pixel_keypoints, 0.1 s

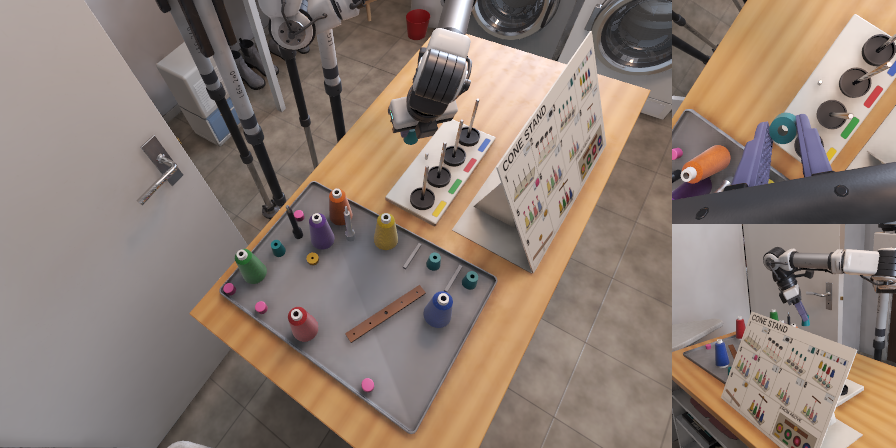R 156 -193 800, 1 11 99, 98 -21 1, 24. Base. Camera 820, -11 -50 -86

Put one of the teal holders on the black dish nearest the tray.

R599344467582377473593375471 B500500500
